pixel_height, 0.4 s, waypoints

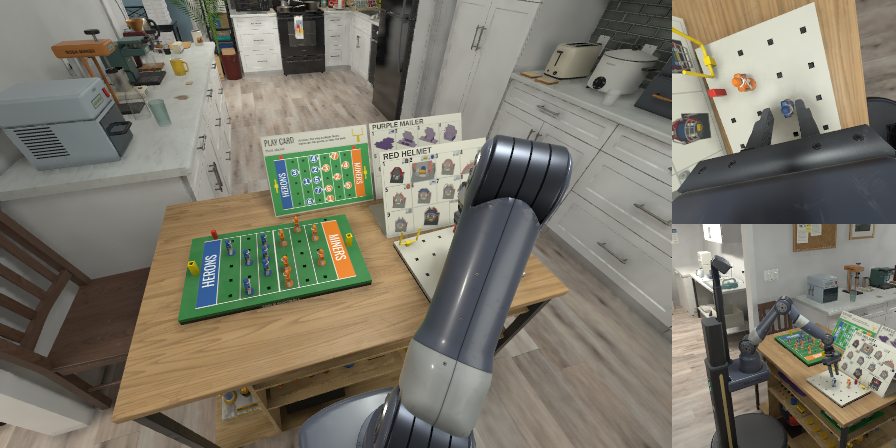R 406 616 552, 32 94 12, 32 1 -95, 34. Base. Head -14 44. Camera 726, 0 69 72, 100 0 0

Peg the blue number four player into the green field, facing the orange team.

R465256058
